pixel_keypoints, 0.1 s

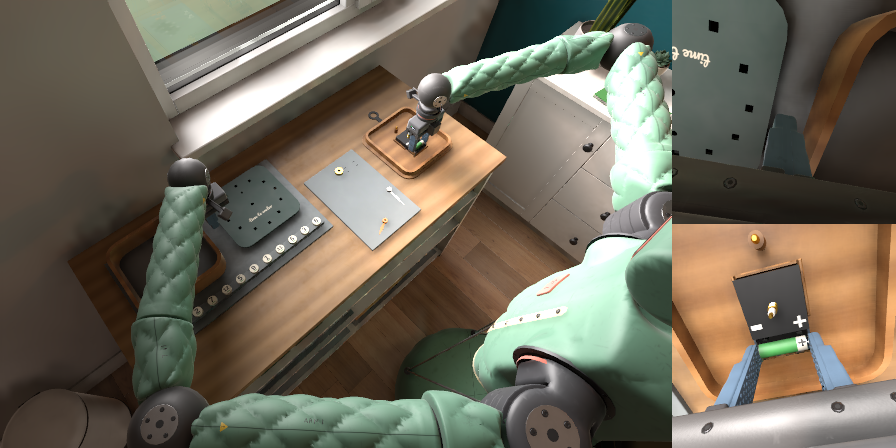R 261 -255 1206, -1 48 88, 74 -58 33, 49. L -329 -2 1031, -2 48 88, -74 58 -33, 0. Base. Camera 968, 1 -48 -88

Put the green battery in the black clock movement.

R589336500573388499589368502 L365462500374502499382493501 B500500500
